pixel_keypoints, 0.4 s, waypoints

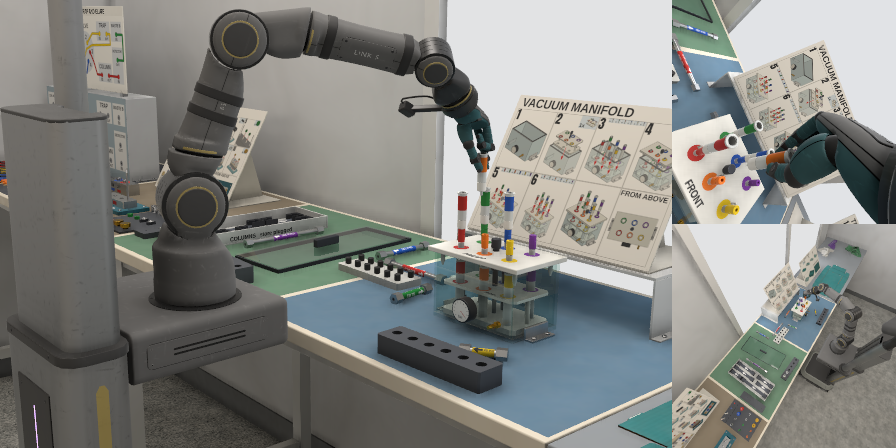R 253 -104 1575, 24 96 13, 59 -25 77, 4, tips 13 27 104, 13 49 106, 6 38 53. Base. Camera 553, 0 -97 -23

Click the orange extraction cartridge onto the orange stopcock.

R633359498646461499652458496t502514495i502486495m500500500
